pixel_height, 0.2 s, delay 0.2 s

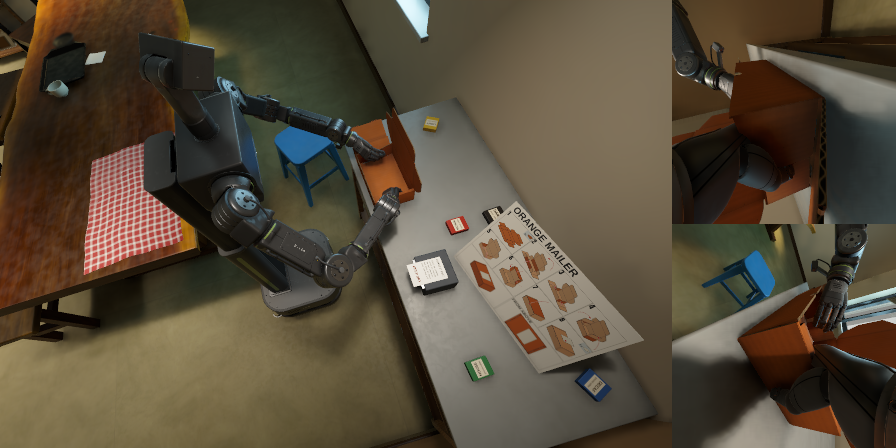R 80 1097 599, 45 89 9, -27 4 96, 4, tips 17 37 103, 25 54 104, 3 53 103, -13 52 100, -24 52 93. L 27 1082 829, 80 55 25, -30 0 95, 0, tips 13 -38 102, 19 -48 103, 4 -48 101, -10 -64 102, -23 -66 92. Base. Camera 1119, -12 89 43, 99 14 0

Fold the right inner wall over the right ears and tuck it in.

R397202021510501472496t501527483i497492498m500490495r503488494l500494499 L377153033501500499500t504482491i498509496m499506496r500500500l500500500 B500500500
